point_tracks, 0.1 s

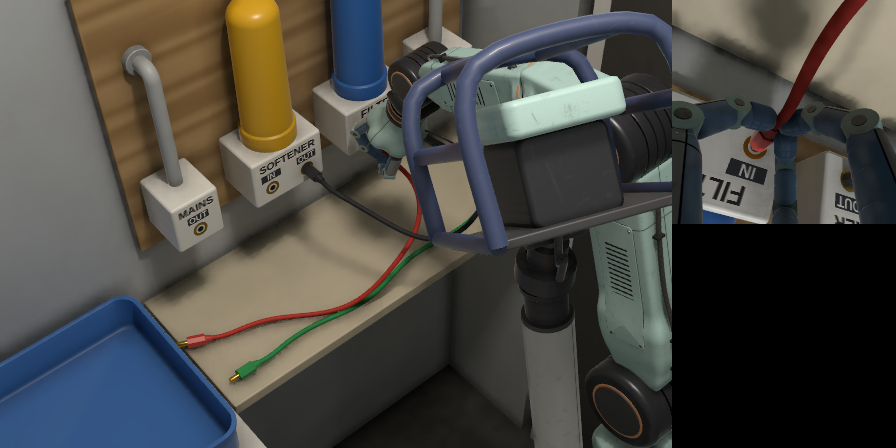R 72 -104 1609, -18 39 90, -83 44 -36, 4, tips 0 -15 132, 2 3 134, -8 6 131. Camera 1276, -6 -69 -72
0: (399.2, 120.9, 1.500)
1: (386.8, 154.2, 1.613)
2: (374.7, 160.4, 1.605)
3: (0.000, -0.015, 0.132)
4: (0.002, 0.003, 0.134)
5: (-0.008, 0.006, 0.131)

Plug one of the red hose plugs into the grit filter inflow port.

0: (397.8, 119.7, 1.502)
1: (385.1, 153.2, 1.615)
2: (373.9, 158.9, 1.607)
3: (0.000, -0.003, 0.124)
4: (-0.016, -0.009, 0.115)
5: (0.005, -0.003, 0.119)
